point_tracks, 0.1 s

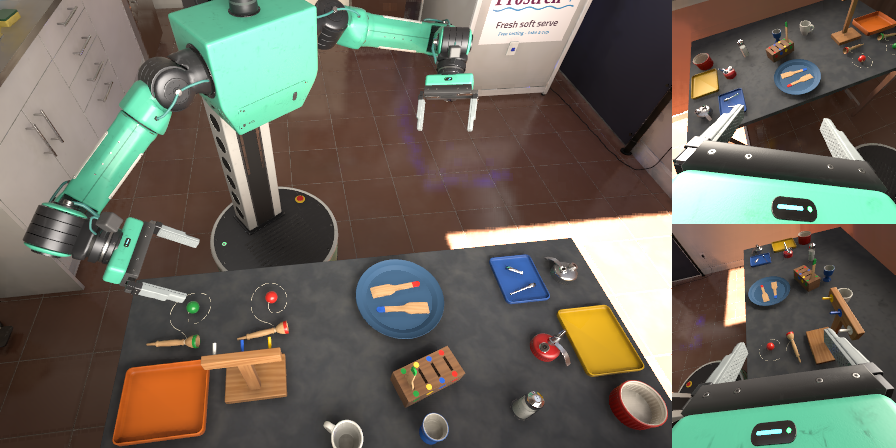R -279 81 728, 82 35 46, 3 77 -64, 110. L 268 -243 971, -12 99 -2, -92 -10 38, 110. Camera 896, 1 -62 -78
0: (114.5, 246.2, 0.673)
1: (191.3, 239.0, 0.770)
2: (176.4, 298.1, 0.687)
10: (449.0, 76.6, 0.974)
11: (417.2, 124.2, 0.996)
12: (471.2, 124.6, 0.946)

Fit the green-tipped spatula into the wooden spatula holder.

0: (114.3, 246.2, 0.673)
1: (189.0, 247.2, 0.757)
2: (178.7, 288.0, 0.699)
10: (448.9, 76.5, 0.974)
11: (417.1, 124.2, 0.996)
12: (471.1, 124.5, 0.946)
